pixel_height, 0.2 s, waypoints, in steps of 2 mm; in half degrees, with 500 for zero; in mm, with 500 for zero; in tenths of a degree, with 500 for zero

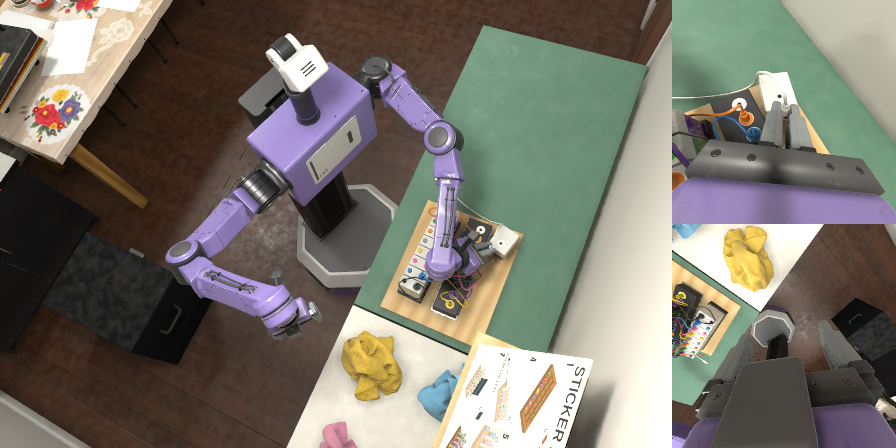R -308 1282 250, 0 100 0, -92 0 -40, 94. L 191 1551 506, 69 62 37, 46 0 -89, 12. Base. Camera 2490, -15 92 36, 99 17 0

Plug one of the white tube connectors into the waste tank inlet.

R297324604500499501500 L498240468499500501488 B500500500
